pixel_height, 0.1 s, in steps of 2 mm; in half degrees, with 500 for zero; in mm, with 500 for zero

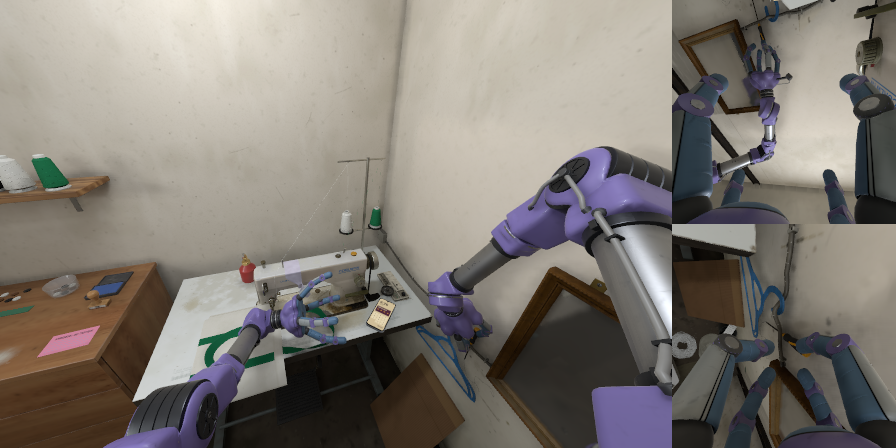R 449 704 497, 52 84 14, 78 -41 -46, 52, tips 0 -32 179, 36 1 180, 4 39 180, -32 0 179. L -4 609 521, 98 -20 7, 4 51 86, 195, tips 0 110 179, 110 0 179, 0 -110 179, -110 0 179. Camera 1556, 0 48 87, 100 0 0

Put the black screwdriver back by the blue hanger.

R458329441500500500493t500501500i496499499m497493499r500500500 L334307474t500500500i500500500m500500500r500500500
